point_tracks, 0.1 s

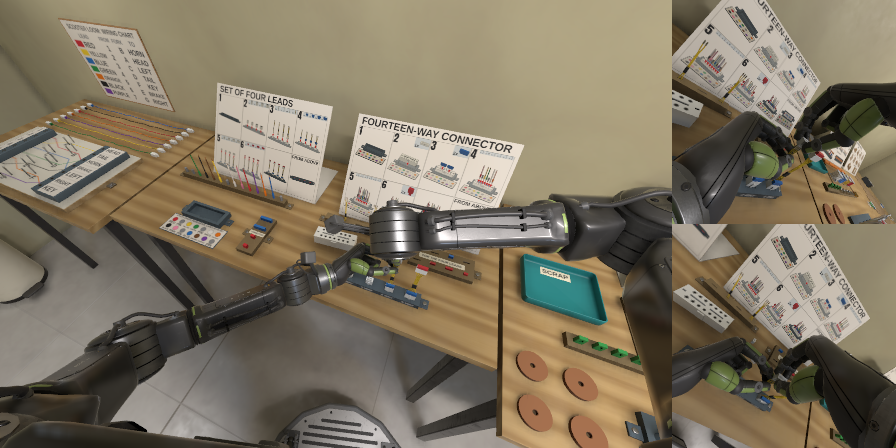R 132 70 574, 15 69 71, 36 -71 61, 4, tips 14 38 124, 23 57 125, 6 56 126, -10 43 56, -22 42 51. L 128 97 605, 96 24 -14, -27 73 -63, 0, tips 15 -40 124, 24 -52 125, 6 -51 125, -10 -43 56, -22 -42 51. Base. Head 6 49. Camera 1427, 0 -66 -75
0: (397.9, 216.2, 0.488)
1: (395.6, 260.2, 0.567)
2: (398.1, 251.4, 0.581)
3: (0.014, 0.038, 0.124)
4: (0.023, 0.057, 0.125)
5: (0.006, 0.056, 0.126)
6: (-0.010, 0.043, 0.056)
7: (-0.022, 0.042, 0.051)
10: (340.4, 252.4, 0.621)
11: (391.1, 269.7, 0.599)
12: (392.3, 262.3, 0.611)
13: (0.015, -0.040, 0.124)
14: (0.024, -0.052, 0.125)
15: (0.006, -0.051, 0.125)
16: (-0.010, -0.043, 0.056)
17: (-0.022, -0.042, 0.051)
base: (0.000, 0.000, 0.000)
head: (0.104, 0.850)

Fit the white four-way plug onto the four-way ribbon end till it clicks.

0: (397.7, 217.1, 0.490)
1: (395.6, 260.0, 0.569)
2: (397.7, 252.7, 0.581)
3: (0.015, 0.047, 0.121)
4: (0.023, 0.053, 0.124)
5: (0.006, 0.051, 0.124)
7: (-0.022, 0.042, 0.052)
10: (340.4, 252.4, 0.621)
11: (391.1, 269.7, 0.598)
12: (392.3, 262.3, 0.611)
13: (0.017, -0.052, 0.120)
14: (0.022, -0.046, 0.123)
15: (0.006, -0.044, 0.121)
17: (-0.022, -0.042, 0.050)
